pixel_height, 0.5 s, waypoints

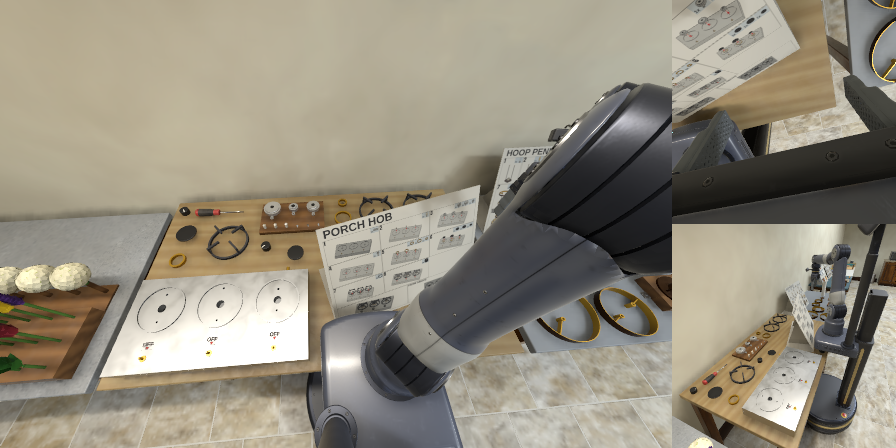R 438 398 337, 0 100 0, 100 0 8, 110. Base. Camera 778, 0 81 59, 100 0 0

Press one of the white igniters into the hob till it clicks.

R500206370501498500459
